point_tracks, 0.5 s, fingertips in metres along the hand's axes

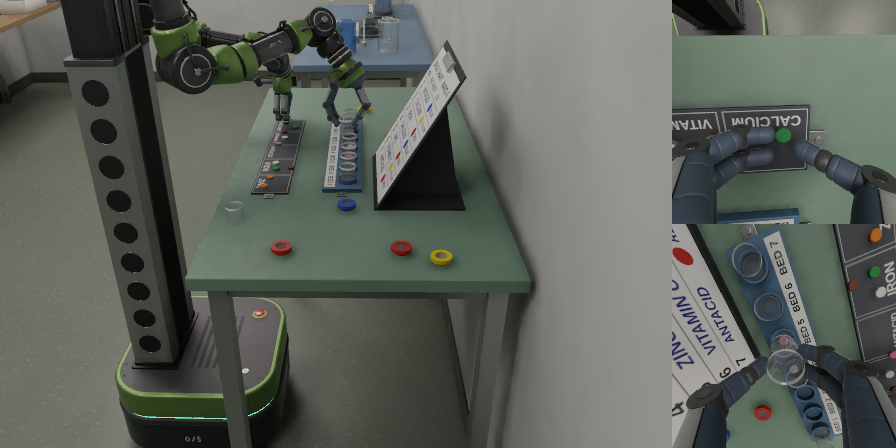R 28 -262 1543, 2 87 48, -95 -13 28, 29, tips 0 -23 145, 12 23 146, -12 23 146. L -152 -322 1852, 3 84 54, 15 -54 83, 18, tips 0 18 130, 12 -17 131, -12 -17 131. Base. Camera 655, -2 -87 -49
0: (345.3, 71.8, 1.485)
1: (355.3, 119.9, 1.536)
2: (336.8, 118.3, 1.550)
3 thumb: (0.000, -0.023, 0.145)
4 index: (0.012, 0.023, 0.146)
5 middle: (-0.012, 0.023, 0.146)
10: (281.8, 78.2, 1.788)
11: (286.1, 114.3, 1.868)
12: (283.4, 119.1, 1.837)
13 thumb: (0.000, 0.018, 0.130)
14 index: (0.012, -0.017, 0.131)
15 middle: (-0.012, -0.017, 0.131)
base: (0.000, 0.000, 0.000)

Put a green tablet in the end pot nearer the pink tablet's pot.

0: (348.4, 68.2, 1.607)
1: (355.0, 112.5, 1.661)
2: (342.8, 111.7, 1.669)
3 thumb: (0.000, -0.016, 0.143)
4 index: (0.012, 0.016, 0.145)
5 middle: (-0.012, 0.017, 0.144)
10: (281.9, 78.2, 1.788)
11: (286.2, 114.3, 1.868)
12: (283.5, 119.1, 1.837)
